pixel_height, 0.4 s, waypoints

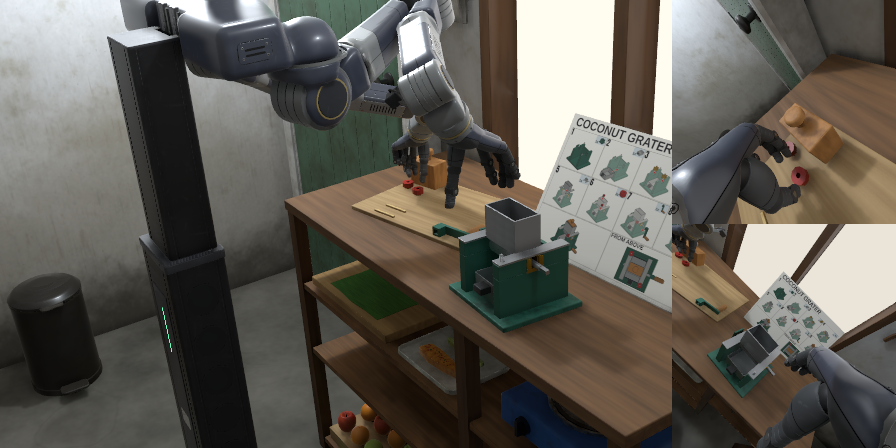R 174 561 1305, -1 100 0, 76 0 65, 96, tips 15 -12 123, 21 106 124, 4 106 125, -13 107 122, -28 104 102. L 124 802 2001, 0 100 -1, 39 -1 -92, 38, tips 15 -21 125, 24 -73 126, 7 -73 125, -10 -40 66, -21 -39 60. Base. Camera 870, -4 42 91, 99 10 0

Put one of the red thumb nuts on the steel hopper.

R473189308 L417187031501500499501t500500500i500499500r500500500l499500499 B500500500
